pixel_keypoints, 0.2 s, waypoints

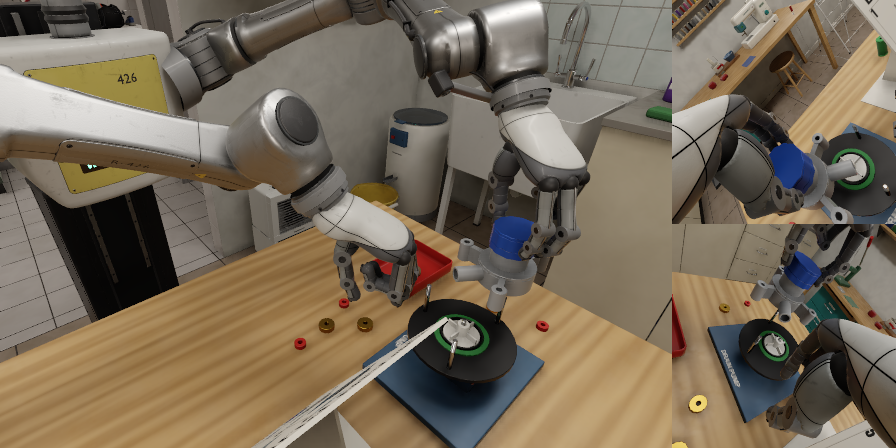R 50 88 499, 1 85 52, 98 11 -19, 22, tips 14 24 134, 16 78 135, 7 47 80, -11 43 71. L 220 12 479, 0 85 53, -34 -50 79, 47, tips 13 -16 134, 26 -79 136, 7 -80 136, -11 -47 60. Base. Camera 477, 0 -85 -53

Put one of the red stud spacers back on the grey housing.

R489496526476609524504616525t500500500i500500500m500500500r500500500 L679384455640511451669547473t499470493i497514497m499515496r500500500 B500500500
